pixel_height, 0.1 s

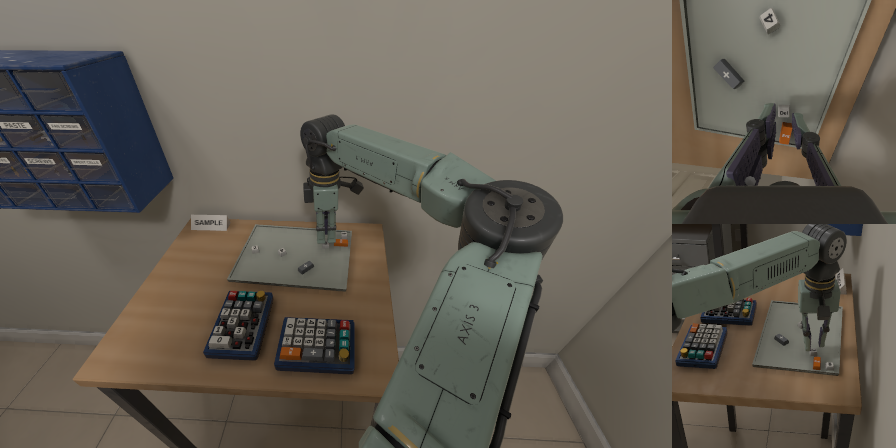R -25 460 544, 0 100 -1, -10 1 99, 21. Base. Camera 510, 0 62 78, 100 0 0

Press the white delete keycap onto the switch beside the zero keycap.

R324233044501500499500 B500500500
